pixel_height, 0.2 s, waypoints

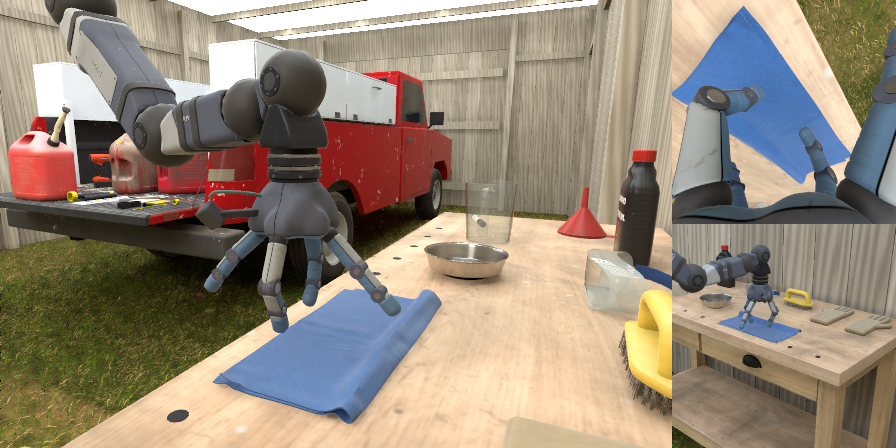R -46 194 492, 0 100 0, 33 0 95, 65, tips 0 -41 147, 114 0 129, 0 40 147, -115 0 129. Base. Camera 347, 0 19 98, 100 -1 0

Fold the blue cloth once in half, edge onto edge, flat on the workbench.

R310295158500487500480t500511500i500500501m500488500r500500500 B500500500
